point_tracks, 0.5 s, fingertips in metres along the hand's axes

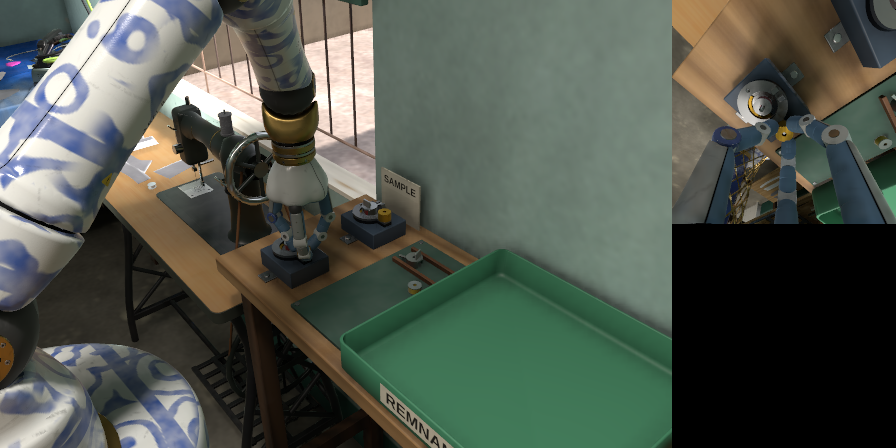R -49 34 957, 5 85 53, 84 25 -48, 15, tips 0 -16 146, 15 3 147, -9 12 146. Base. Camera 588, -5 -85 -53
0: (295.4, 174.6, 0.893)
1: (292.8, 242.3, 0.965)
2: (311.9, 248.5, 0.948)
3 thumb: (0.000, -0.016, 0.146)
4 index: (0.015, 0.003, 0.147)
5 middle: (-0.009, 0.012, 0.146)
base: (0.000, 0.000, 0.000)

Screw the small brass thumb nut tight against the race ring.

0: (295.2, 173.7, 0.892)
1: (300.1, 241.2, 0.963)
2: (304.0, 248.1, 0.947)
3 thumb: (0.000, -0.005, 0.140)
4 index: (-0.005, 0.005, 0.138)
5 middle: (-0.002, -0.007, 0.137)
